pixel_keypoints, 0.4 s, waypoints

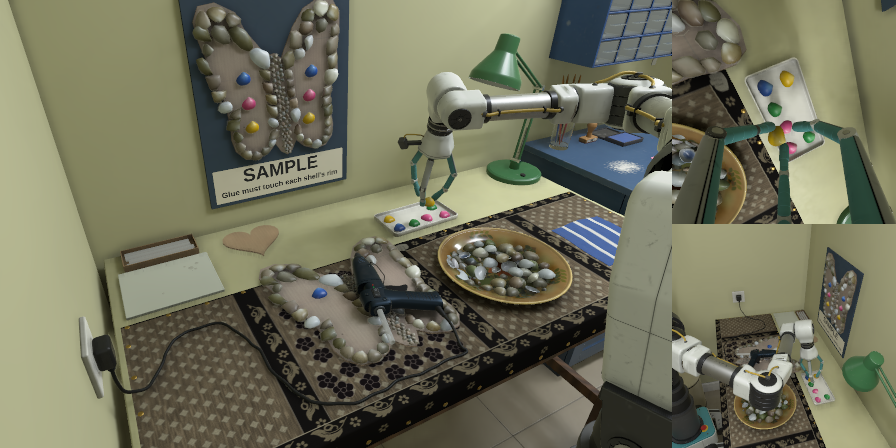R 232 -69 1201, -3 72 69, 41 -62 67, 31, tips 0 -22 200, 18 11 199, -19 11 199. Base. Camera 645, 0 -85 -52

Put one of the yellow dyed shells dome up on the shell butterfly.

R578432382567505382563487385t500501500i500501500m501498499 B500500500
